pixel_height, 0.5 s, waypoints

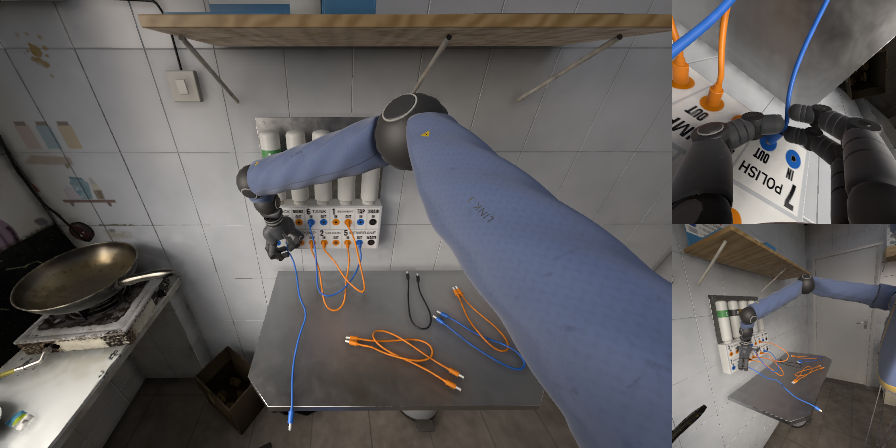R -180 573 755, 10 94 33, -83 26 -50, 1, tips 0 -11 159, 15 14 162, -15 10 161. Base. Head 7 31. Camera 772, 0 51 86, 100 0 0

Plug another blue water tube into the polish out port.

R289247200500500500499t500517487i500481489m500482489 B500500500 E500500
